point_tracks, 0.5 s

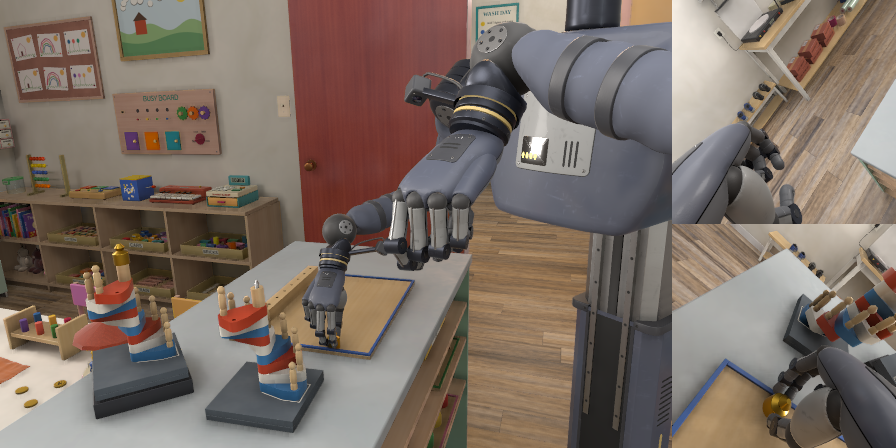R -5 231 1092, 5 96 27, -35 27 -90, 21, tips 15 29 124, 23 64 125, 6 65 124, -10 40 63, -21 39 57. L 93 45 527, 5 96 27, 74 -21 63, 9, tips 18 -30 106, 18 -64 107, 7 -44 74, -10 -40 66, -22 -39 59. Base. Camera 541, -5 -96 -26
0: (329.1, 281.0, 1.059)
1: (335.9, 331.1, 1.110)
2: (328.8, 340.2, 1.073)
3: (0.015, 0.029, 0.124)
4: (0.023, 0.064, 0.125)
5: (0.006, 0.065, 0.124)
6: (-0.010, 0.040, 0.063)
7: (-0.021, 0.039, 0.057)
10: (428.9, 146.8, 0.495)
11: (438.3, 264.4, 0.536)
12: (419.8, 272.3, 0.517)
13: (0.018, -0.030, 0.106)
14: (0.018, -0.064, 0.107)
15: (0.007, -0.044, 0.074)
16: (-0.010, -0.040, 0.066)
17: (-0.022, -0.039, 0.059)
base: (0.000, 0.000, 0.000)

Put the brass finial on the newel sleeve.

0: (326.9, 259.6, 1.044)
1: (332.3, 313.3, 1.086)
2: (327.8, 318.5, 1.064)
3: (0.016, 0.043, 0.121)
4: (0.022, 0.057, 0.123)
5: (0.006, 0.060, 0.122)
6: (-0.010, 0.040, 0.059)
7: (-0.021, 0.040, 0.053)
10: (428.5, 147.2, 0.494)
11: (438.1, 264.8, 0.536)
12: (419.3, 272.8, 0.517)
13: (0.018, -0.029, 0.106)
17: (-0.021, -0.040, 0.059)
